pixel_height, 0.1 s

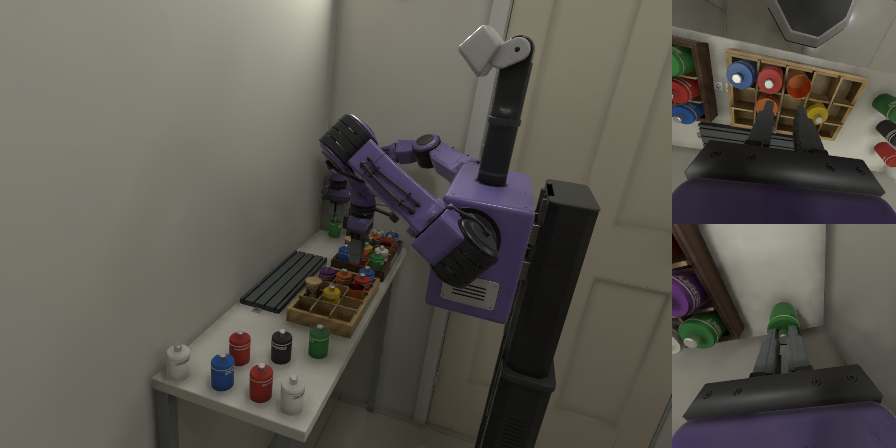R 54 600 1650, 4 99 10, -94 0 34, 15. L 106 534 1165, -1 100 1, -33 1 -94, 30. Base. Camera 677, 3 36 93, 100 -9 0

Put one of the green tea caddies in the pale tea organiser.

R336208116500500500494 L340258150500500501500 B500500500
